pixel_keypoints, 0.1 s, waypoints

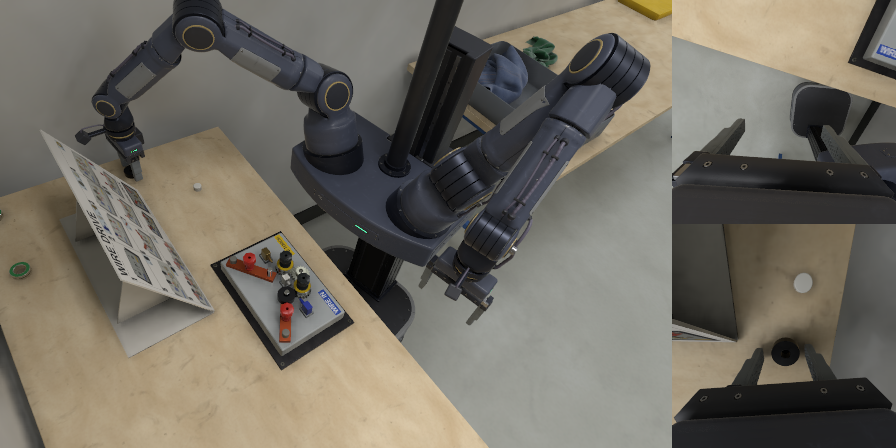R -547 -147 1219, -14 63 76, -68 -62 39, 58. L 233 159 953, -14 63 77, -75 -58 33, 110. Base. Camera 1791, 15 -63 -77

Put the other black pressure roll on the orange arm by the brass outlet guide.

R287365503301425508292410498 L630565500585583500636642500 B500500499
